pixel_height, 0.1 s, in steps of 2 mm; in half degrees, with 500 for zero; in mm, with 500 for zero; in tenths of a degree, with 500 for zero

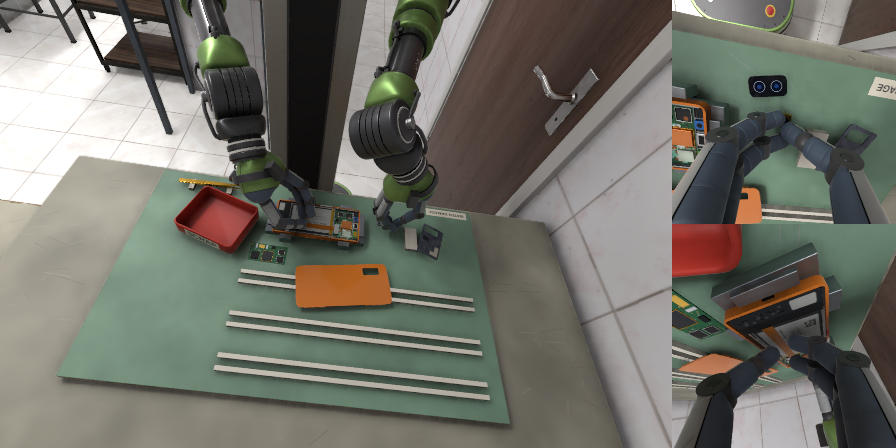R -1 496 354, 62 77 -12, 32 -11 94, 8, tips 0 -13 145, 12 12 146, -12 12 147. L 182 517 371, 3 100 0, 100 -3 1, 0, tips 0 6 144, 12 -8 147, -12 -1 144. Base. Camera 1388, 10 82 57, 99 -13 0

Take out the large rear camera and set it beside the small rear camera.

R301217441500500501504t500500500i500508504m500500500 L393222435500500500501t500506501i500497500m500490503 B500500500
